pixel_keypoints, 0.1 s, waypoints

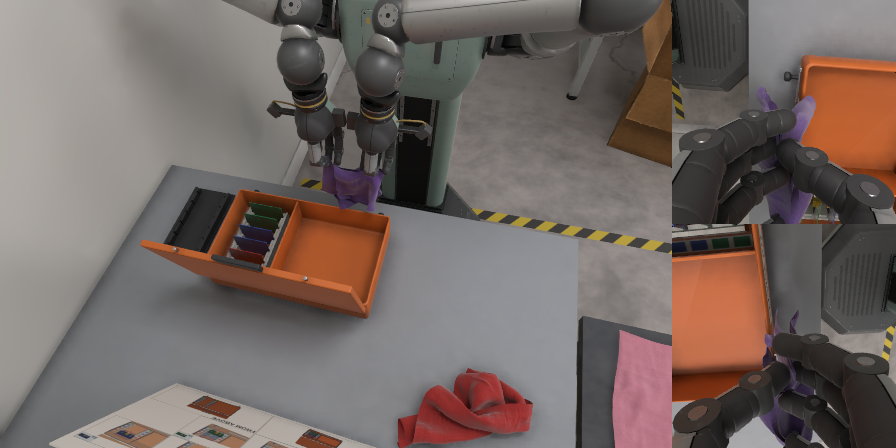R -20 -131 927, 16 57 81, 28 -81 52, 0, tips 0 -5 143, 23 2 144, 0 12 148, -23 2 144. L 76 -112 906, 4 54 84, -28 81 -51, 0, tips 0 4 142, 23 -1 144, 0 -12 147, -23 -2 144. Base. Camera 896, -9 -55 -83

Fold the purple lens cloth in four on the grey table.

R475339514485411511488398514t500507497i500501500m500489496r500500499 L536352512532423510535409513t500494497i500499500m500511496r500500500 B500501500
